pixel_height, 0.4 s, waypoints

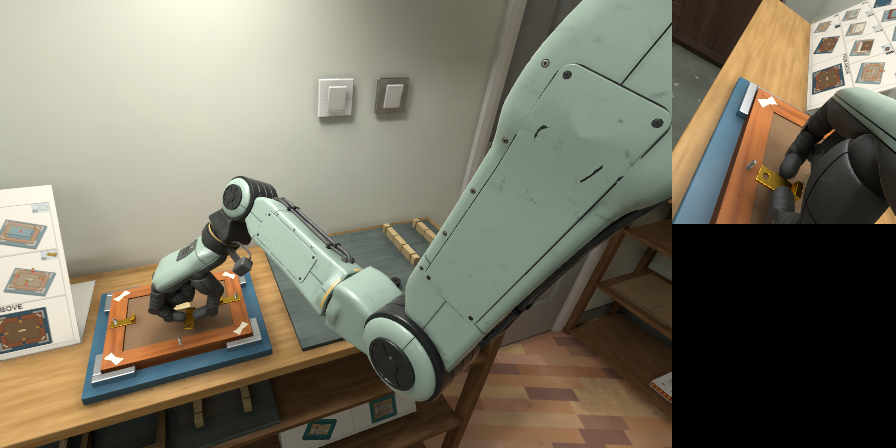R -243 517 491, 0 100 0, -99 0 -16, 3, tips 22 39 129, 25 69 131, 8 54 76, -13 52 67. Base. Camera 588, 3 52 85, 100 -5 0

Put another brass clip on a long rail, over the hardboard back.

R173323063499478499498t501507497i501494498m500499501r500500500 B500500500
